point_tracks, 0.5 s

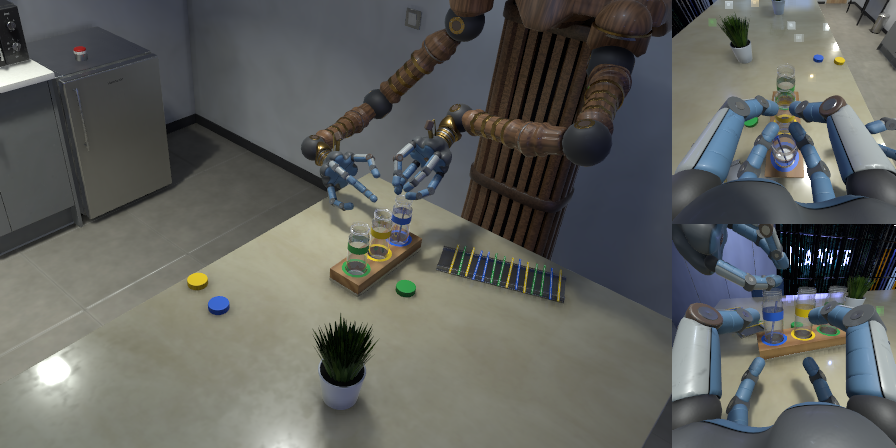R 77 -102 1856, 53 52 -67, -64 76 8, 97, tips 0 -58 179, 59 0 179, 0 58 179, -59 -1 179. L 184 -98 1705, -61 72 -33, -70 -68 -21, 29, tips 0 24 179, 24 0 179, 0 -24 178, -24 0 178. Base. Camera 1123, 6 -81 -58
0: (339.2, 169.8, 1.937)
1: (374.0, 173.1, 1.852)
2: (348.3, 203.7, 1.861)
3: (0.000, -0.058, 0.179)
4: (0.059, 0.000, 0.179)
5: (0.000, 0.058, 0.179)
6: (-0.059, -0.001, 0.179)
10: (427.7, 156.2, 1.745)
11: (396.9, 180.4, 1.699)
12: (409.1, 193.0, 1.710)
13: (0.000, 0.024, 0.179)
14: (0.024, 0.000, 0.179)
15: (0.000, -0.024, 0.178)
16: (-0.024, 0.000, 0.178)
base: (0.000, 0.000, 0.000)

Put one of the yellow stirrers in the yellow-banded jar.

0: (339.5, 169.7, 1.937)
1: (374.2, 173.0, 1.852)
2: (348.5, 203.7, 1.861)
3: (0.000, -0.059, 0.178)
4: (0.059, 0.000, 0.178)
5: (0.000, 0.059, 0.179)
6: (-0.059, 0.000, 0.179)
10: (449.4, 157.1, 1.708)
11: (422.7, 191.9, 1.694)
12: (433.0, 198.8, 1.707)
13: (0.000, 0.020, 0.178)
14: (0.020, 0.000, 0.178)
15: (0.000, -0.020, 0.178)
16: (-0.019, 0.000, 0.178)
